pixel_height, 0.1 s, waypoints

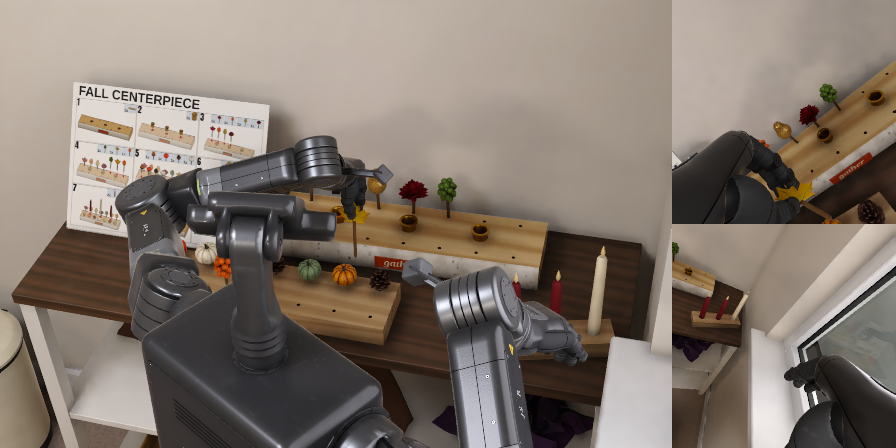R 162 987 908, 0 100 0, 72 0 69, 96, tips 15 -12 123, 21 106 124, 4 106 125, -13 107 122, -28 104 102. L -42 1233 1543, 2 100 8, -28 8 -96, 0, tips 16 -37 124, 24 -53 126, 7 -52 126, -10 -42 56, -22 -42 51. Base. Camera 1446, -4 63 77, 100 6 0

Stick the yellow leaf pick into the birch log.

R520374460500500500500t500500500i500500500r500500500 L393196204501500499499t502488496i498504498m499506497r500499500l500500500 B500500500
